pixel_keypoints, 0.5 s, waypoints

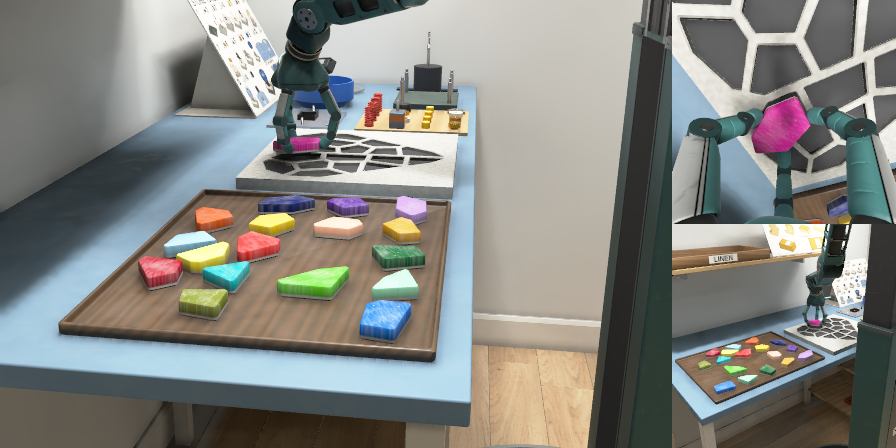R -62 -148 1510, 0 95 32, 46 29 -84, 58, tips 0 -37 152, 34 19 153, -32 18 152. Base. Camera 395, 0 -95 -32

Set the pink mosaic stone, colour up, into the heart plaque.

R464285503457379499472391507t500506498i495497499m506494498 B501500500
